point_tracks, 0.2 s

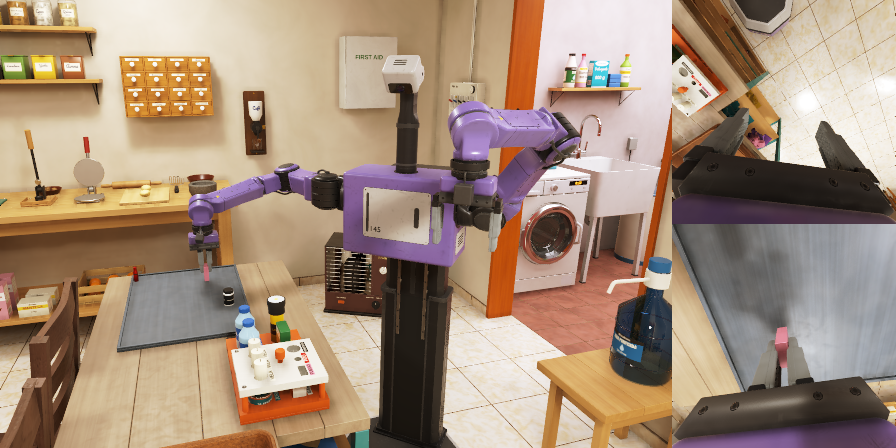R -441 148 1726, 0 96 28, -95 9 -30, 15. L 242 30 961, 0 96 29, 90 12 -42, 94. Base. Camera 1534, 0 -96 -29
0: (202.1, 232.9, 1.692)
1: (210.0, 266.0, 1.731)
2: (199.6, 267.2, 1.720)
10: (467.9, 176.4, 0.927)
11: (494.5, 243.2, 0.937)
12: (433.8, 235.0, 0.985)
base: (0.000, 0.000, 0.000)

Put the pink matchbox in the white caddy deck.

0: (201.8, 218.9, 1.662)
1: (209.6, 252.9, 1.701)
2: (199.4, 254.0, 1.691)
10: (468.3, 176.5, 0.926)
11: (494.9, 243.3, 0.937)
12: (434.2, 235.1, 0.985)
